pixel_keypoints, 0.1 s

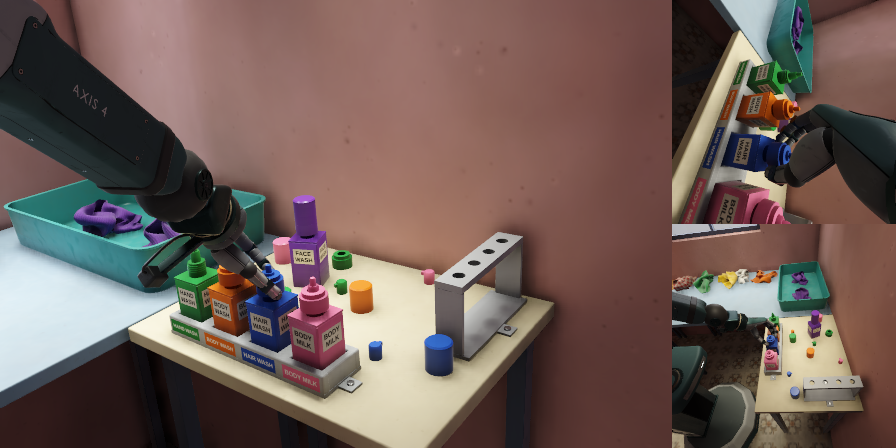R -90 75 816, 58 68 44, -31 -32 90, 38, tips 15 20 124, 24 74 126, 6 73 125. Base. Camera 1269, -7 -93 -35

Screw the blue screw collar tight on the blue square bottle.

R369489500435597502426572498t500503500i500497500m500498500 B500500500
